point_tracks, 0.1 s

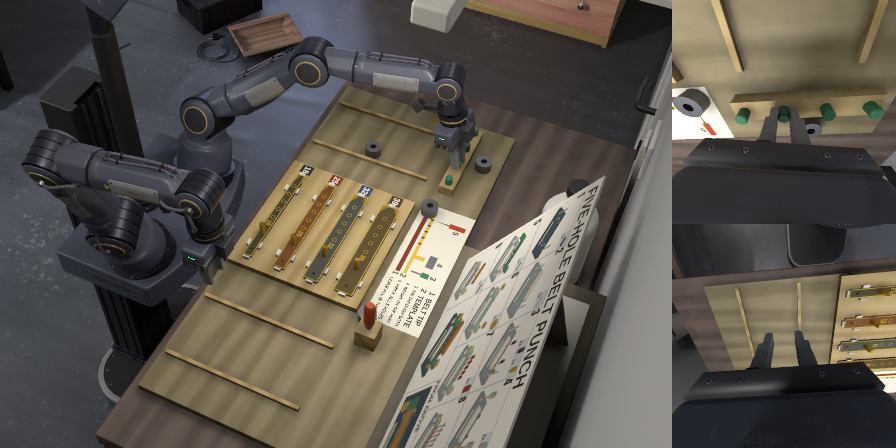R -236 91 1654, -1 64 77, 43 -69 58, 30. L 289 -149 2035, 17 73 67, 57 -62 53, 16. Base. Camera 1524, 1 -64 -77
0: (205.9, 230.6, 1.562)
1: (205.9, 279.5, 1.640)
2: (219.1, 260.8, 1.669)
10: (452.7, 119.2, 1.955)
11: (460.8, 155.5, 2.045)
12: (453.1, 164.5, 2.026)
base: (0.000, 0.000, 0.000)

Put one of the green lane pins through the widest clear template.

10: (453.0, 117.1, 1.951)
11: (460.6, 154.2, 2.039)
12: (454.0, 161.9, 2.023)
